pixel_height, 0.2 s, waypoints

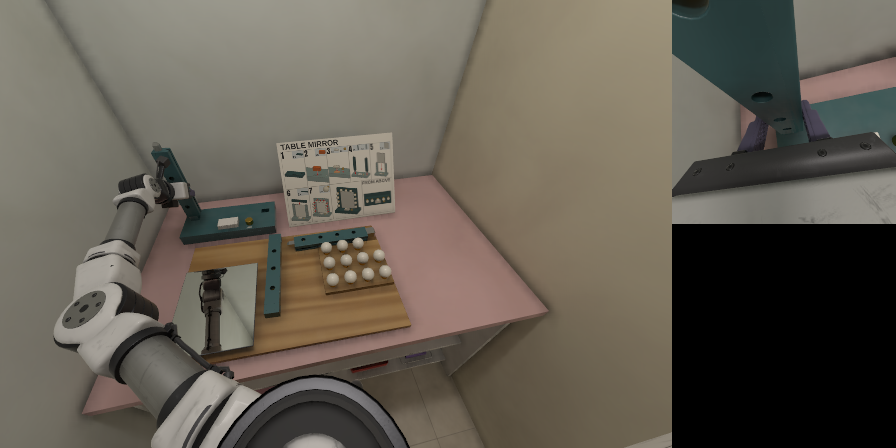R -509 506 658, -14 64 75, 98 0 18, 45. Base. Head -12 44. Camera 662, 0 70 71, 100 0 0

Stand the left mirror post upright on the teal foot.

R184196144500500500490 B500500500
